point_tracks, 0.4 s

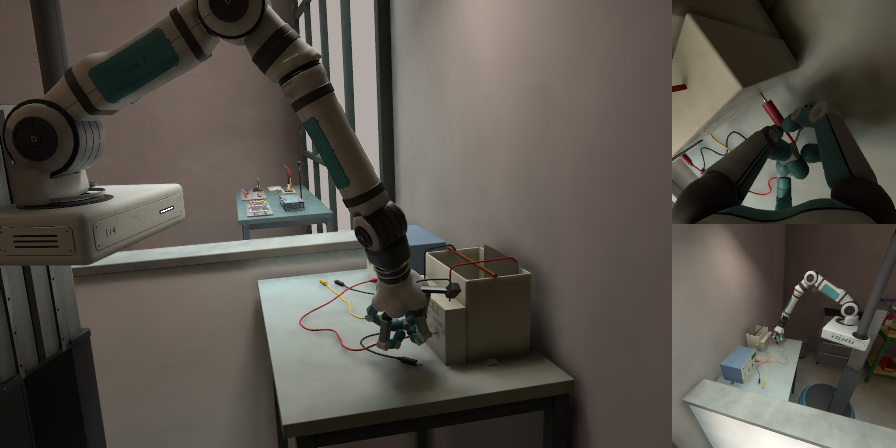R 144 211 993, 28 83 48, -94 34 -4, 39, tips 0 28 100, 8 -1 136, 16 22 108, -16 22 108, -9 -1 136. Base. Camera 464, -5 -98 -20
0: (397.3, 286.2, 0.935)
1: (426.5, 330.3, 0.994)
2: (397.3, 341.4, 0.992)
3: (0.000, 0.028, 0.100)
4: (0.008, -0.001, 0.136)
5: (0.016, 0.022, 0.108)
6: (-0.016, 0.022, 0.108)
7: (-0.009, -0.001, 0.136)
base: (0.000, 0.000, 0.000)

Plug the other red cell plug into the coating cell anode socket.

0: (392.9, 288.1, 0.935)
1: (428.4, 328.3, 0.992)
2: (400.1, 341.8, 0.992)
4: (0.004, -0.001, 0.132)
7: (-0.004, -0.001, 0.132)
